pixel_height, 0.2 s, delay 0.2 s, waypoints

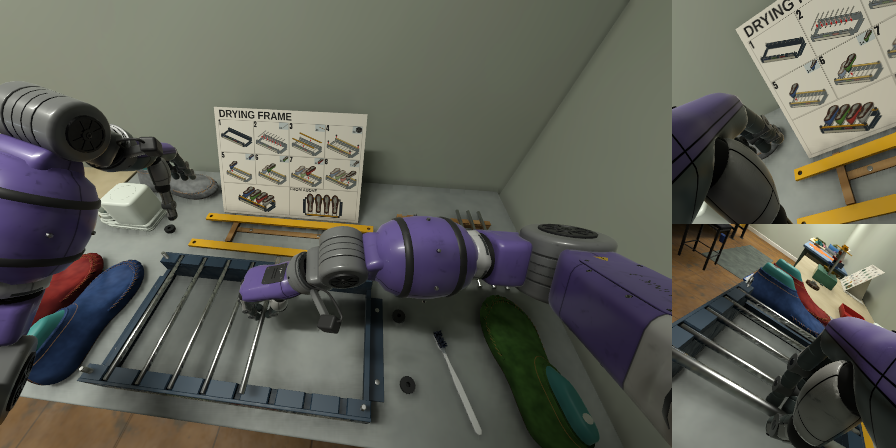R -138 454 179, -23 97 -4, -97 -22 10, 5, tips 15 36 124, 23 55 126, 6 56 125, -10 43 56. L -310 323 368, 0 100 0, 13 0 -99, 96, tips 15 12 123, 21 -106 124, 4 -106 125, -12 -107 122. Base. Head -7 49. Camera 553, 0 75 66, 100 0 0

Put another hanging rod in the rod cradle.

R255317090501503502495t501514495i499492497m500493497r500500500 L180192230500500500500 B500500500
